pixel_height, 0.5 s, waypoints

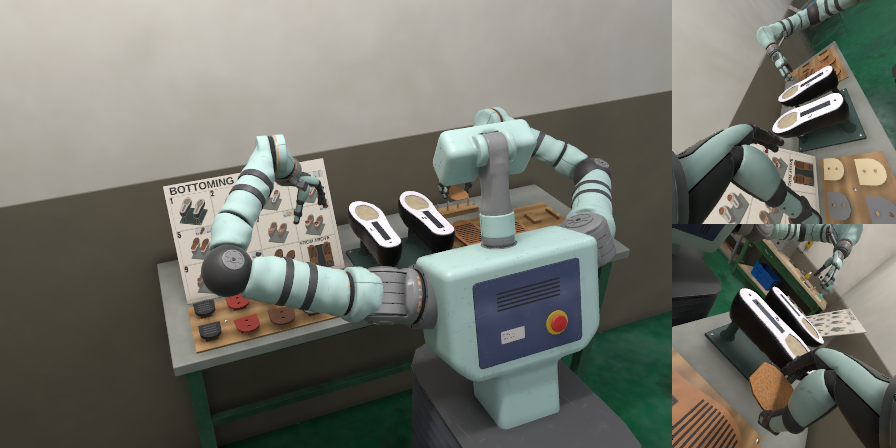R 303 756 1432, 1 100 0, -94 1 -34, 51, tips 13 12 104, 17 77 107, 4 72 105. L -84 664 1185, 0 100 0, -58 0 -82, 81, tips 13 10 103, 18 -89 104, 3 -90 105. Base. Camera 913, -2 51 86, 100 4 0

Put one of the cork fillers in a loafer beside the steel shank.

R416193172501501501485t499509499m500491499 L309210249t500500500i500500500m500500500 B500500500
